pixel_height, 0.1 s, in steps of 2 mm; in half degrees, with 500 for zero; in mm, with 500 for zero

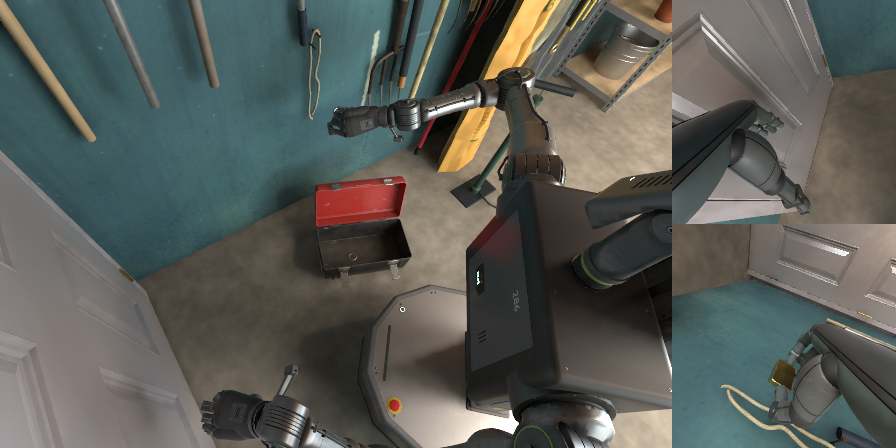R 75 829 919, -57 34 75, -76 12 -64, 21, tips 20 29 128, 20 81 130, 7 53 75, -12 51 67, -26 50 61. L -136 963 63, 0 100 0, 98 0 -18, 114, tips 18 13 147, 25 -124 148, 5 -124 149, -15 -125 145, -33 -123 122. Camera 1509, 7 85 52, 100 -9 0

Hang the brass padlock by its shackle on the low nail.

R329097369511502512485t501514495i502486494m500500500r500499500l501500500 L242407273500500500500
